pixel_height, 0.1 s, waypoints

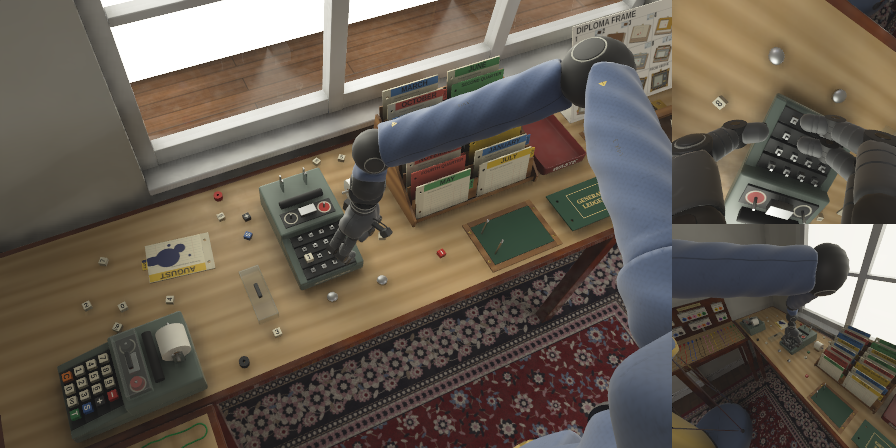R 89 1261 750, -5 100 0, -67 -4 -74, 35, tips 0 -30 159, 15 28 160, -15 28 160. Base. Camera 1357, 3 84 54, 100 -3 0

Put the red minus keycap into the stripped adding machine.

R411245067501413496499t500500500i500500501m500500500 B500500500
